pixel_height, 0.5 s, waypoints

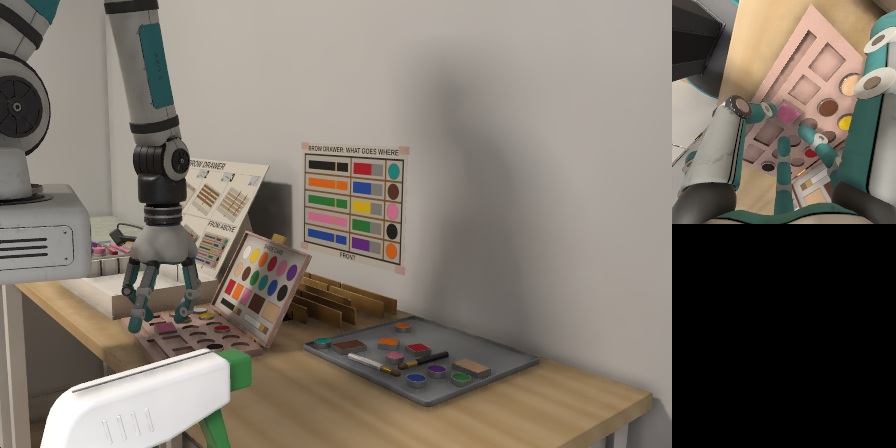R -277 301 981, 0 100 0, 98 0 20, 37, tips 0 -27 146, 112 -36 130, 16 22 147, -16 21 146, -112 -36 130. Base. Camera 347, 0 15 99, 100 -2 0

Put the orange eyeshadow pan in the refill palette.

R179307044500500500513t500494500i500500499m504505500r496505500l500500500 B500500500
